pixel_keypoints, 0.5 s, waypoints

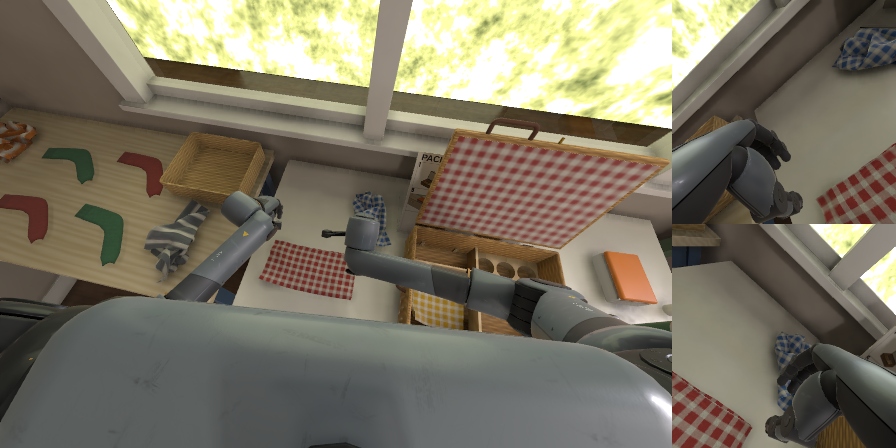R 70 43 793, 2 57 82, 22 -80 56, 41, tips 17 18 124, 26 76 125, 6 76 125, -13 40 66. L -205 -7 817, -7 56 83, -21 80 -56, 41, tips 17 -18 124, 26 -76 125, 6 -76 125, -13 -40 66. Base. Head 6 63. Camera 1602, 0 -46 -89

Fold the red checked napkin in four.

R523486469519534473522505478t500500500i500500500m500500500r500500500 L428460471432509475439482480t500500500i500500500m500500500r500500500 B500500500
